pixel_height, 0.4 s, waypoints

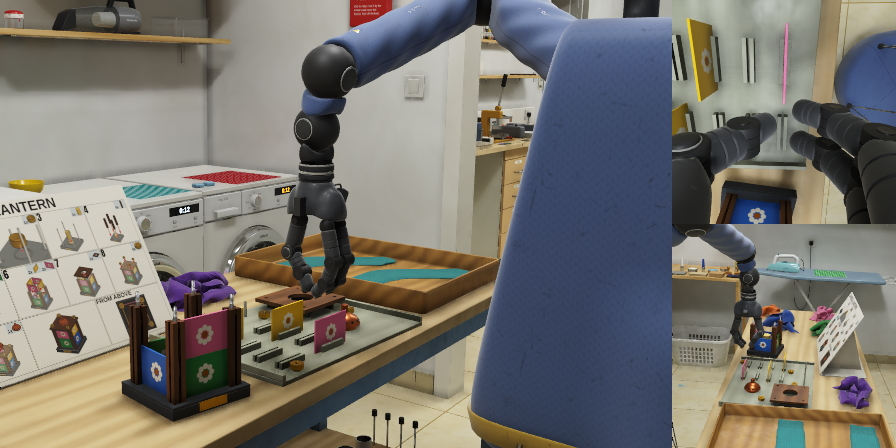R -28 369 1384, 1 100 -1, 78 -1 -62, 12, tips 0 -18 176, 15 16 178, -15 16 178. Camera 506, 0 19 98, 100 -2 0

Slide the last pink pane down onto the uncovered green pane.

R329295103501498500499t500500500i500500500m500500500
